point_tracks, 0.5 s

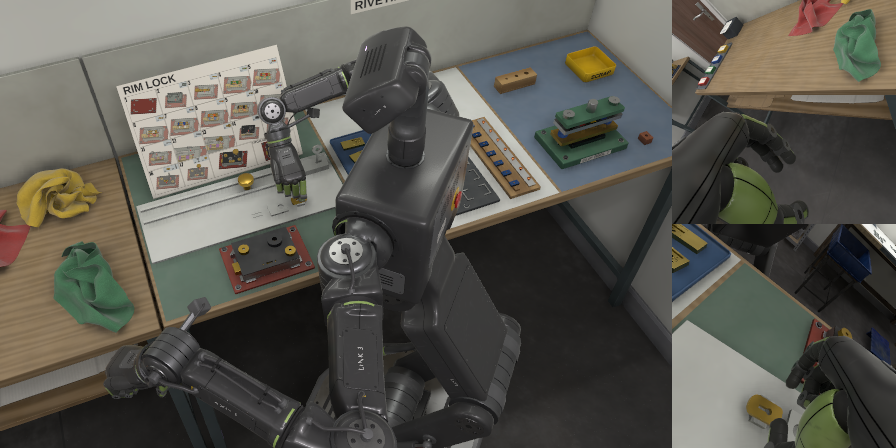R -99 -80 1780, 4 64 77, 35 71 -61, 19, tips 17 23 106, 17 71 108, 6 43 74, -10 40 66, -22 39 60. L -319 272 1180, 2 64 77, 92 29 -27, 36, tips 15 -21 125, 24 -72 126, 6 -72 126, -10 -40 66, -22 -39 60. Base. Camera 2169, -2 -65 -76
0: (292.2, 158.0, 1.688)
1: (293.9, 186.4, 1.792)
2: (298.7, 196.8, 1.768)
3: (0.017, 0.023, 0.106)
4: (0.017, 0.071, 0.108)
5: (0.006, 0.043, 0.074)
6: (-0.010, 0.040, 0.066)
7: (-0.022, 0.039, 0.060)
10: (128.5, 348.2, 1.088)
11: (160.4, 389.8, 1.172)
12: (132.1, 378.1, 1.187)
13: (0.015, -0.021, 0.125)
14: (0.024, -0.072, 0.126)
15: (0.006, -0.072, 0.126)
16: (-0.010, -0.040, 0.066)
17: (-0.022, -0.039, 0.060)
base: (0.000, 0.000, 0.000)

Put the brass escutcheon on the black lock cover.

0: (292.7, 159.4, 1.692)
1: (294.1, 187.5, 1.796)
2: (299.1, 198.0, 1.772)
4: (0.016, 0.071, 0.108)
6: (-0.009, 0.040, 0.066)
7: (-0.021, 0.039, 0.060)
10: (128.6, 348.2, 1.088)
11: (160.5, 389.9, 1.172)
12: (132.2, 378.2, 1.187)
16: (-0.010, -0.040, 0.065)
17: (-0.021, -0.039, 0.059)
